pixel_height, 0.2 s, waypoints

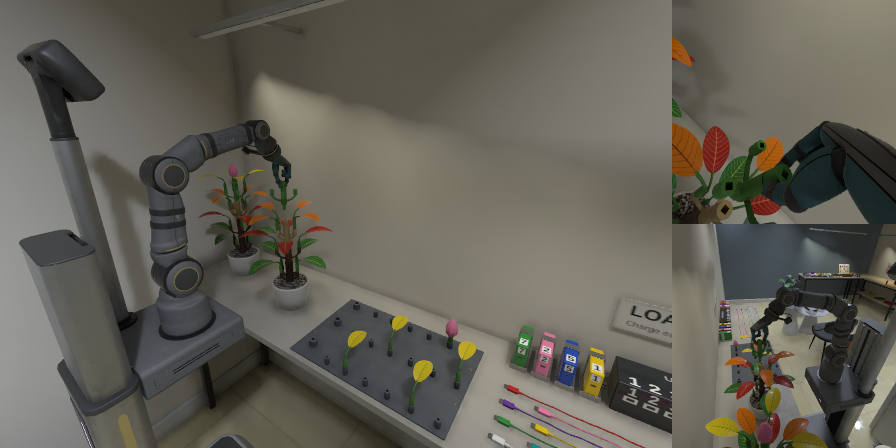R -192 239 1103, 0 100 0, 60 0 80, 6, tips 14 26 104, 13 51 105, 5 38 53. Base. Camera 715, -1 34 94, 100 2 0

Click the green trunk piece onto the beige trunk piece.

R283189458500499500494t501515495i503484494m500499501 B500500500
